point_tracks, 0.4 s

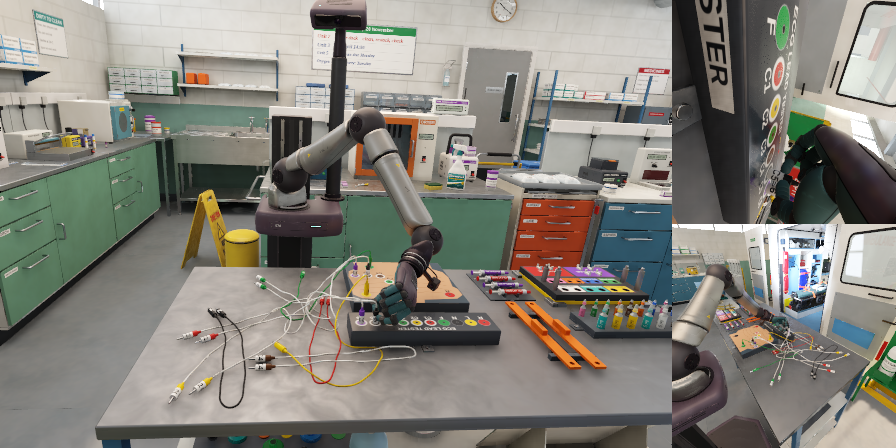R 81 201 877, -85 52 -3, 26 36 -90, 2, tips 17 34 107, 18 56 110, 7 45 64, -10 43 56, -22 42 51. Base. Camera 506, 5 -95 -30
0: (419.0, 286.4, 0.882)
1: (370.6, 312.9, 0.887)
2: (374.1, 318.6, 0.868)
3: (0.017, 0.034, 0.107)
4: (0.018, 0.056, 0.110)
5: (0.007, 0.045, 0.064)
6: (-0.010, 0.043, 0.056)
7: (-0.022, 0.042, 0.051)
base: (0.000, 0.000, 0.000)

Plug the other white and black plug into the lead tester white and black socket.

0: (424.1, 261.4, 0.860)
1: (376.3, 291.4, 0.877)
2: (382.7, 300.5, 0.849)
3: (0.018, 0.028, 0.106)
4: (0.018, 0.067, 0.108)
5: (0.007, 0.044, 0.068)
6: (-0.010, 0.041, 0.061)
7: (-0.021, 0.039, 0.056)
